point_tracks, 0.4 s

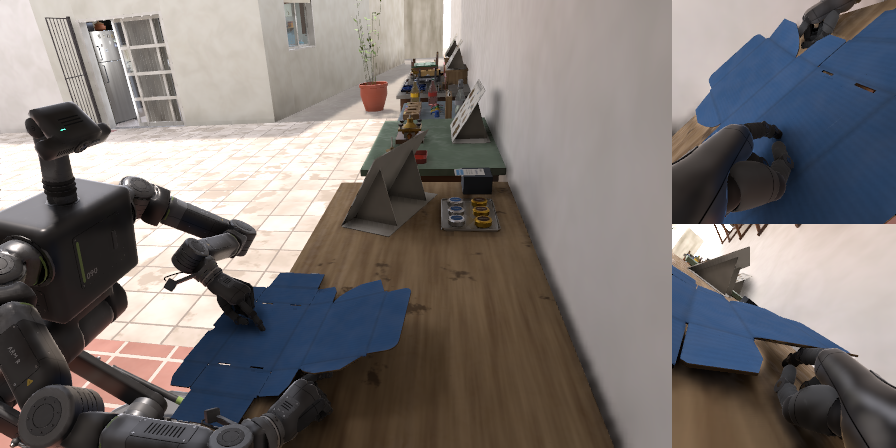R -33 359 848, 48 47 74, 46 -85 25, 0, tips 33 78 94, 28 109 122, 6 40 64, -10 37 58, -22 37 55. L -235 256 1096, 26 91 31, -87 8 49, 0, tips 33 -78 94, 28 -118 118, 5 -40 64, -10 -38 59, -22 -38 54. Base. Camera 664, -8 -90 -42
0: (283.7, 395.3, 0.759)
1: (315.8, 410.9, 0.846)
2: (320.5, 401.1, 0.851)
3: (0.033, 0.078, 0.094)
4: (0.028, 0.109, 0.122)
5: (0.006, 0.040, 0.064)
6: (-0.010, 0.037, 0.058)
7: (-0.022, 0.037, 0.055)
10: (226.2, 282.8, 1.058)
11: (239.4, 323.9, 1.101)
12: (245.4, 324.1, 1.091)
13: (0.033, -0.078, 0.094)
14: (0.028, -0.118, 0.118)
15: (0.005, -0.040, 0.064)
16: (-0.010, -0.038, 0.059)
17: (-0.022, -0.038, 0.054)
base: (0.000, 0.000, 0.000)

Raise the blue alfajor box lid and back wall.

0: (284.3, 395.1, 0.758)
1: (316.3, 410.7, 0.845)
2: (321.0, 400.9, 0.850)
3: (0.033, 0.078, 0.095)
4: (0.029, 0.110, 0.121)
5: (0.006, 0.040, 0.065)
10: (228.8, 287.7, 1.060)
11: (240.3, 327.8, 1.107)
12: (246.5, 328.4, 1.098)
14: (0.031, -0.108, 0.122)
17: (-0.022, -0.037, 0.055)
